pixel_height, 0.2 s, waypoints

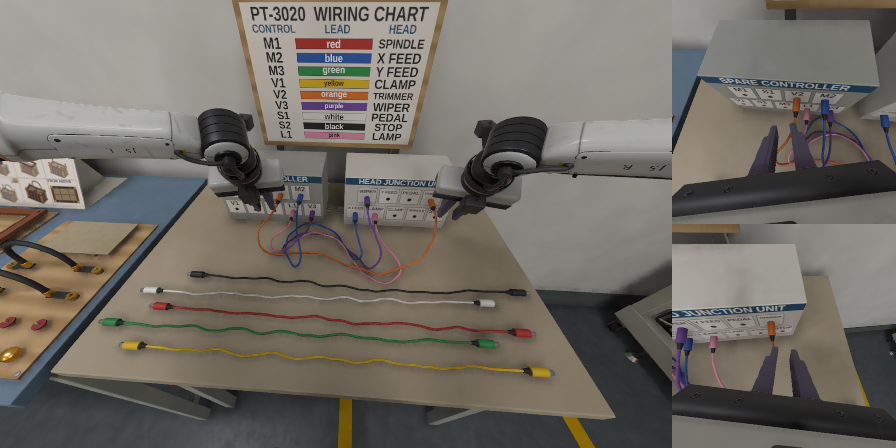R 272 357 408, 15 86 49, 95 0 -30, 22. L -179 356 438, -9 86 50, 98 0 18, 22. Base. Head 3 44. Camera 487, 0 69 72, 100 0 0

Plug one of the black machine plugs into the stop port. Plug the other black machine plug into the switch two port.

R458220122499519500500 L254211123500481500500 B500500500
